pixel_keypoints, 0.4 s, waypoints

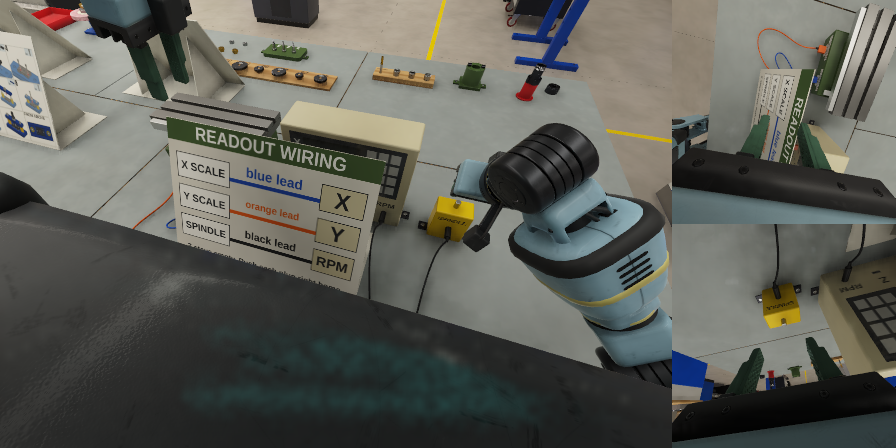R 247 -51 499, 17 2 98, -95 -25 17, 60. L -240 -205 408, -15 54 83, 30 -77 56, 40. Base. Head 17 54. Camera 574, 0 -59 -80

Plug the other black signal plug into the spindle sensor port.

R666437495662462496615446497 L297136500 B500500500
